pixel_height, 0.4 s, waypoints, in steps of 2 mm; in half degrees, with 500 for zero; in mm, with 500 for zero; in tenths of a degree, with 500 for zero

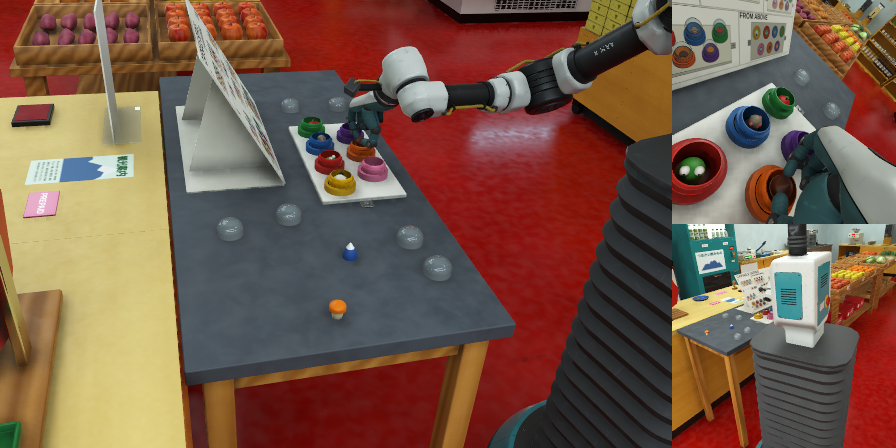R 86 605 1248, 0 100 0, -47 0 88, 10, tips 18 29 107, 18 63 108, 7 45 63, -10 43 56, -22 42 51. Base. Camera 1463, 3 55 84, 100 -5 0

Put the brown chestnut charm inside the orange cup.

R361143429500500500504t500496501i500504500m500500500r500500500l500500500 B500500500
